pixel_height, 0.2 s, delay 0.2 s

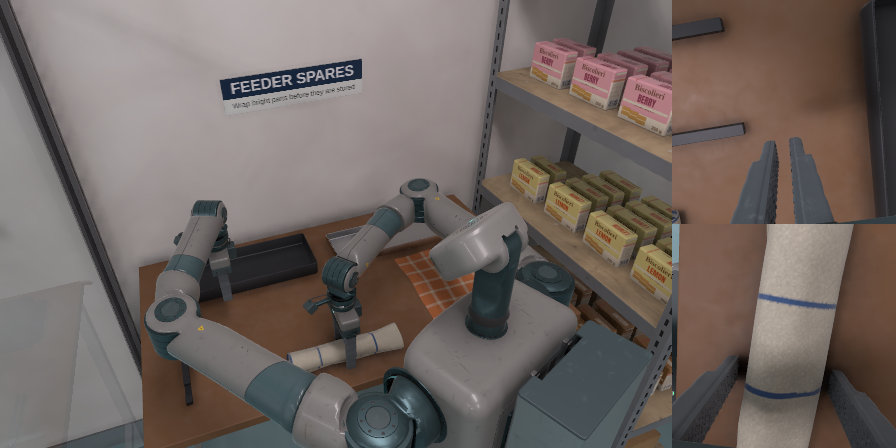R -21 1011 888, 1 100 0, -30 0 95, 88. L -337 912 1011, 0 100 0, -31 0 95, 12. Base. Camera 1024, -3 57 82, 100 4 0

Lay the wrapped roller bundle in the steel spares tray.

R344349013500501500460 L226293113 B500500500
